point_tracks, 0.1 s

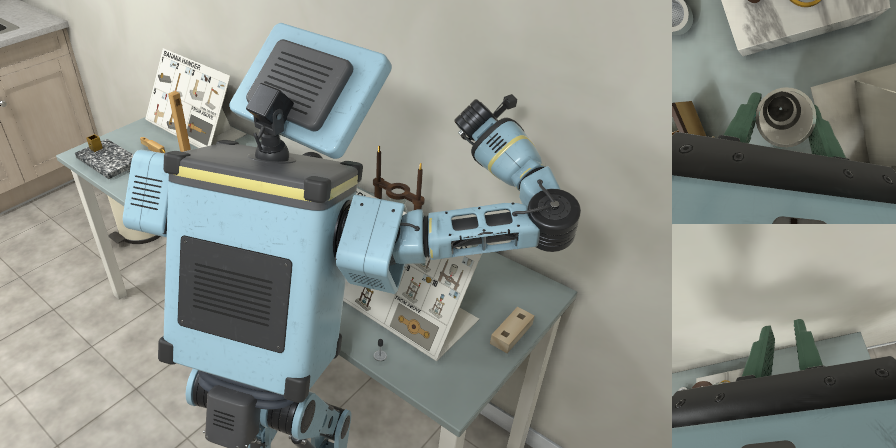R 425 -194 1546, 54 19 82, 72 41 -57, 24. L 17 -21 1824, 41 63 66, 33 57 -75, 51. Base. Camera 1207, -3 -79 -61
0: (487.6, 131.2, 1.448)
1: (496.1, 143.0, 1.559)
2: (511.3, 148.9, 1.534)
10: (323.4, 189.1, 1.745)
11: (344.7, 222.9, 1.797)
12: (336.7, 209.4, 1.851)
base: (0.000, 0.000, 0.000)

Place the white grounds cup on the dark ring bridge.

0: (487.7, 131.3, 1.448)
1: (496.1, 143.1, 1.559)
2: (511.4, 149.0, 1.534)
10: (329.7, 174.7, 1.736)
11: (351.1, 207.2, 1.793)
12: (343.2, 196.1, 1.839)
